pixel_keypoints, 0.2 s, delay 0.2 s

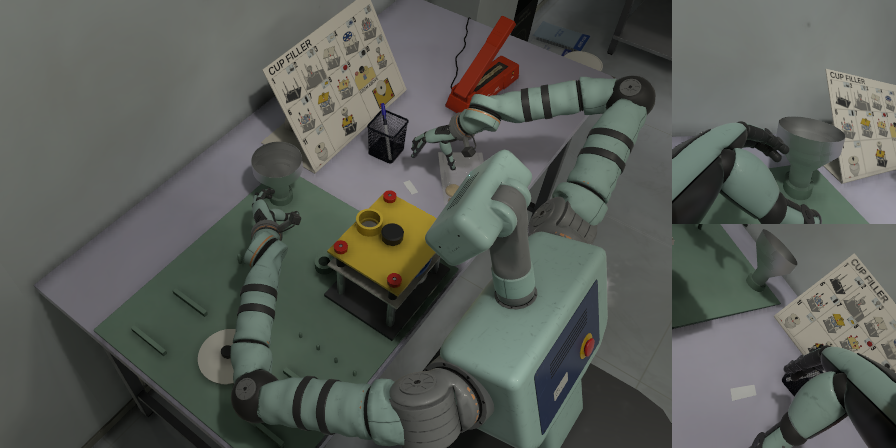R 235 -154 1579, 2 64 77, -88 -36 32, 81, tips 13 -10 103, 18 89 104, 3 90 105. L -121 -44 1477, 49 -21 84, 76 59 -29, 64, tips 13 -1 105, 20 -78 105, 6 -78 105. Base. Camera 1993, -1 -63 -78

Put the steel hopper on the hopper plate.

R601347500t500500500i500500500 L406503533450482529416460528t500501500i500500500m500500500 B500500500
